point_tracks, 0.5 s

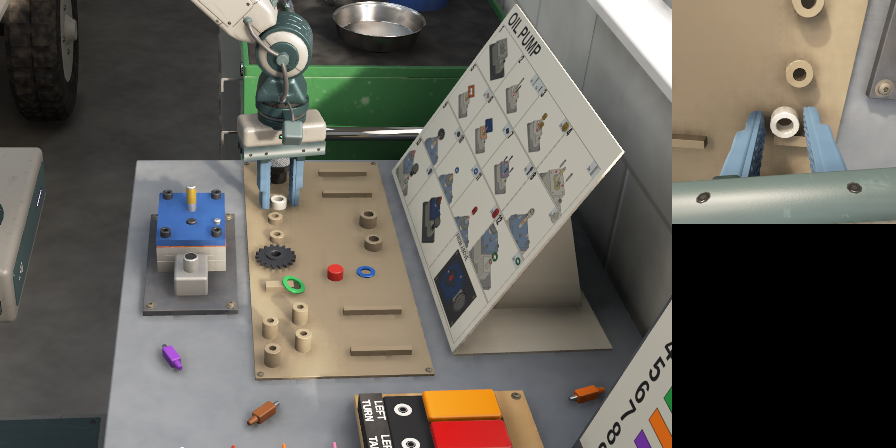R -78 -37 1460, -6 85 53, -96 10 -26, 30. Base. Camera 766, 5 -84 -53
0: (280.8, 117.8, 1.396)
1: (295.9, 194.5, 1.467)
2: (260.4, 197.9, 1.454)
base: (0.000, 0.000, 0.000)

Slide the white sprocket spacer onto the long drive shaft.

0: (280.8, 117.9, 1.397)
1: (285.4, 195.7, 1.463)
2: (271.1, 197.0, 1.458)
